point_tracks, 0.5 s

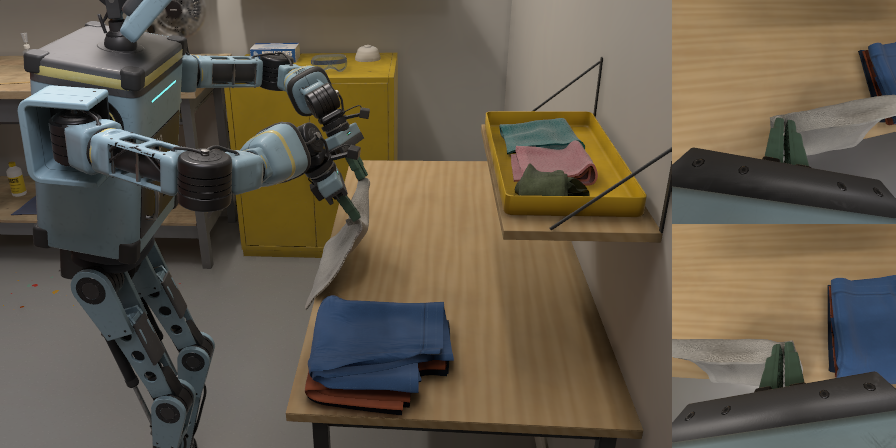R 40 -23 1621, 54 72 43, 11 44 -89, 5. L 65 -128 1833, 47 87 16, -48 41 -78, 4. Base. Camera 1717, -4 -89 -45
0: (323.7, 172.8, 1.570)
1: (352.1, 210.6, 1.632)
2: (353.6, 215.3, 1.610)
10: (338.1, 131.0, 1.814)
11: (358.2, 174.4, 1.824)
12: (362.4, 171.1, 1.842)
base: (0.000, 0.000, 0.000)

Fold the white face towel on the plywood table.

0: (352.6, 185.6, 1.574)
1: (383.2, 220.4, 1.635)
2: (385.3, 225.6, 1.611)
10: (363.1, 141.9, 1.822)
11: (386.4, 183.2, 1.827)
12: (389.8, 180.2, 1.844)
